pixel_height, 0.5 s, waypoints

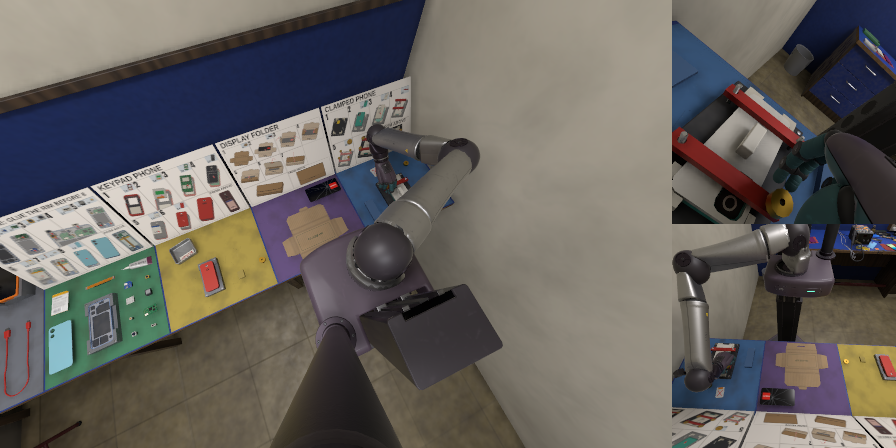R 223 876 525, 1 100 -2, 46 -2 -89, 39, tips 16 20 124, 24 74 125, 7 74 126, -10 41 65, -21 39 60. Base. Camera 933, 0 93 36, 100 0 0

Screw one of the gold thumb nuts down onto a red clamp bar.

R384185058498354499500t500499500i500501500m500500499r500499501l500500500 B500500500
